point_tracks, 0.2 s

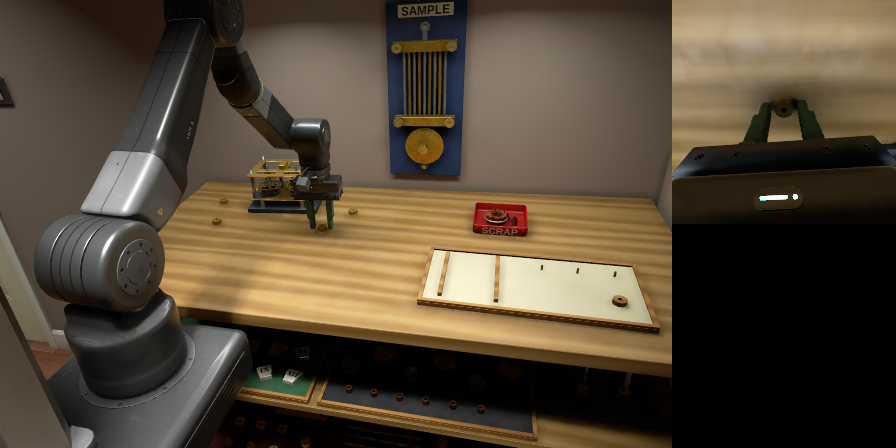R -35 -2 1218, 8 88 47, -98 -2 22, 34. Base. Camera 592, -8 -88 -47
0: (315.7, 177.1, 1.162)
1: (331.4, 222.5, 1.213)
2: (310.1, 222.0, 1.224)
base: (0.000, 0.000, 0.000)

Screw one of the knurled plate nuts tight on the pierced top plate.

0: (316.1, 178.9, 1.165)
1: (331.7, 224.1, 1.216)
2: (310.5, 223.6, 1.227)
